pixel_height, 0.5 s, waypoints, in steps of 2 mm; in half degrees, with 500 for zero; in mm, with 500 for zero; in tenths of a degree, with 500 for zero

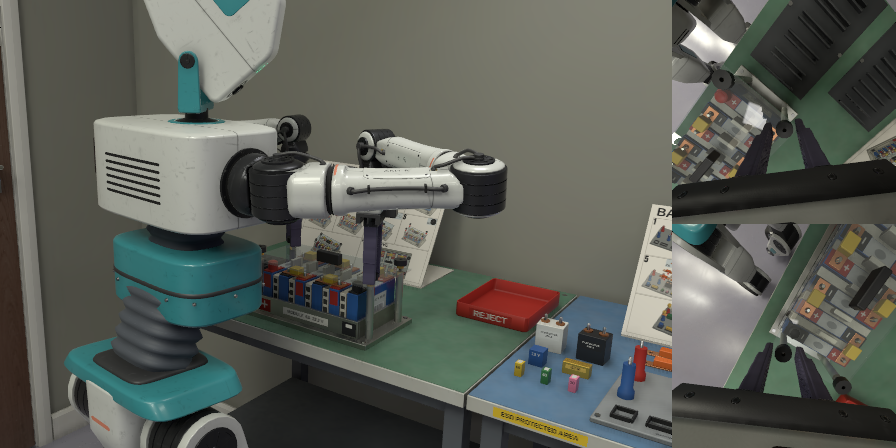R 82 432 1331, 0 100 0, 23 0 97, 38. L -89 432 1592, 0 100 0, -25 0 97, 39. Base. Camera 1399, 1 24 97, 100 -3 0

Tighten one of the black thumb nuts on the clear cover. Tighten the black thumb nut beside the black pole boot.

R370274483500451500500 L292238483500451500500
